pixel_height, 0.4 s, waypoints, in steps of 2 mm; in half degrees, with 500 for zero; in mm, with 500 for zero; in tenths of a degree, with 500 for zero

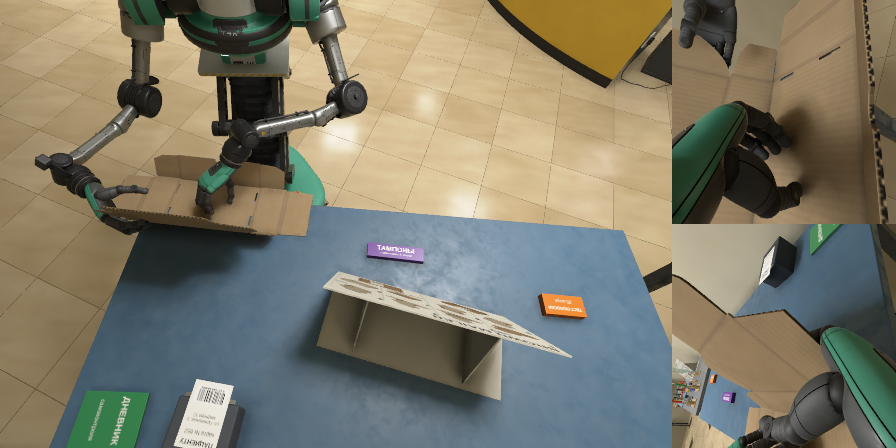R -432 720 477, 100 0 8, 7 36 -93, 61, tips 15 9 124, 21 85 125, 4 85 125, -12 85 122, -28 87 109. L -291 832 572, 5 96 -26, 90 7 43, 39, tips 12 -20 123, 21 -75 126, 4 -74 125, -13 -75 122, -28 -77 109. Base. Camera 1631, 4 85 52, 100 -4 0

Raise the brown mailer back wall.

R147193456468497515498t500499500i500497500m499499500r500500500l500499500 L220204393501500501501t509501502i500500500m500500500r500500500l500500500 B500500500
